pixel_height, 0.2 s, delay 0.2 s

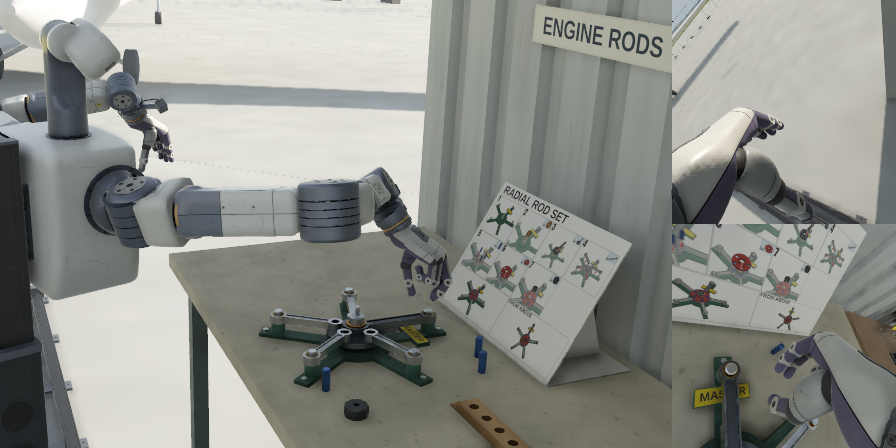R 192 676 1618, -1 100 -1, 97 1 -23, 28, tips 15 25 124, 24 68 125, 7 68 125, -10 40 66, -21 39 60. L -438 595 2214, 0 100 0, -43 0 -90, 96, tips 15 12 123, 21 -106 124, 4 -106 125, -13 -107 122, -28 -104 102. Base. Camera 796, 1 32 95, 100 -3 0

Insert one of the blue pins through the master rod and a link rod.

R474308099501500499501t500500500i500500500m500500500r500500499l499500499 L155161202
